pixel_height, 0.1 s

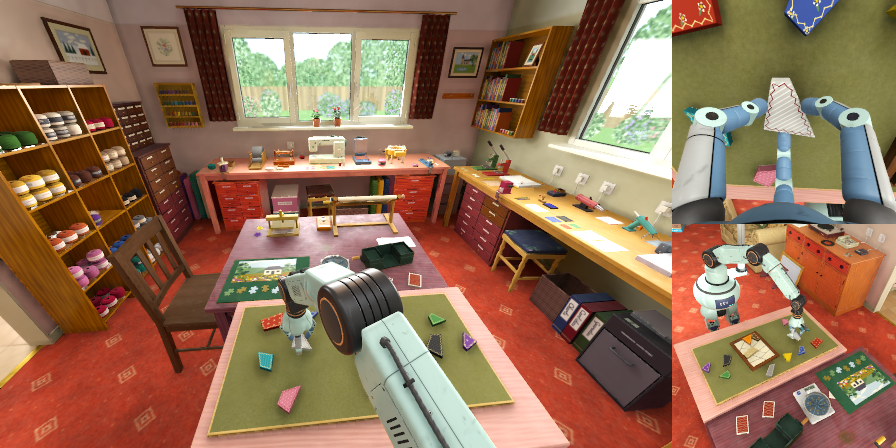R -122 742 518, -3 100 5, 93 4 -37, 43, tips 0 -29 146, 26 15 147, -26 15 146. Base. Head -6 30. Camera 794, 0 50 87, 100 0 0

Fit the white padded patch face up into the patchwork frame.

R306339062507483502485t500503499i496497498m504497499
